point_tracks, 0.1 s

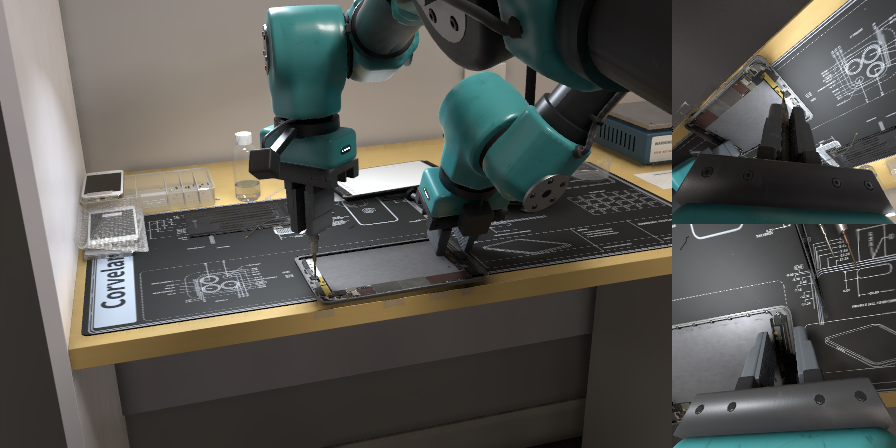R 141 16 962, -9 65 75, 96 -13 24, 24. L -27 -5 869, 3 93 37, -83 -18 52, 10. Camera 393, -4 -93 -37
0: (471.5, 166.7, 0.872)
1: (432.6, 238.3, 0.957)
2: (466.2, 233.4, 0.967)
10: (305.4, 112.1, 0.825)
11: (299.7, 215.8, 0.877)
12: (321.7, 220.4, 0.861)

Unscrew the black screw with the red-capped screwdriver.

0: (471.3, 166.7, 0.872)
1: (441.8, 237.0, 0.960)
2: (457.2, 234.7, 0.965)
10: (306.8, 114.1, 0.825)
11: (303.0, 219.7, 0.871)
12: (320.6, 220.2, 0.867)
